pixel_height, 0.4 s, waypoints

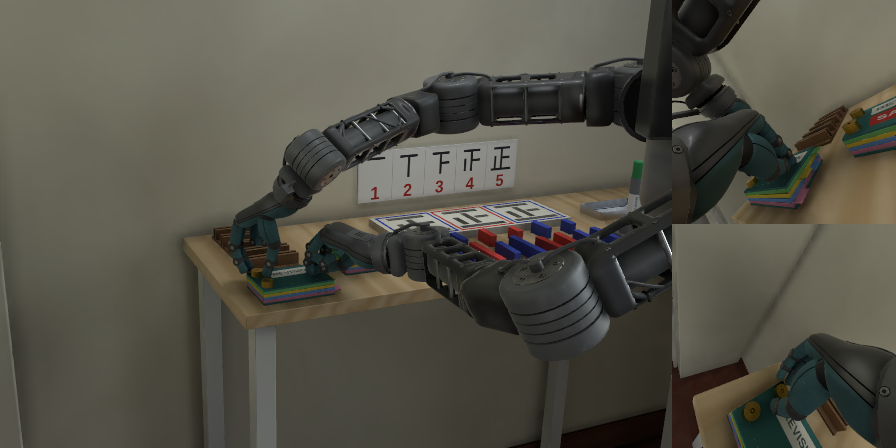R -125 498 1323, 0 100 -1, -85 0 52, 27, tips 15 26 124, 23 68 125, 6 68 126, -10 41 64. L -24 504 1332, -58 74 34, 63 67 -38, 0, tips 15 -49 122, 25 -50 126, 7 -51 126, -10 -41 62. Base. Camera 541, 0 30 95, 100 -2 0

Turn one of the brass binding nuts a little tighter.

R256266043500415502501t500500500i500500500m500500500r500500501 L316272031499500499500t500500500i497507498m500506497r500500500 B500500500
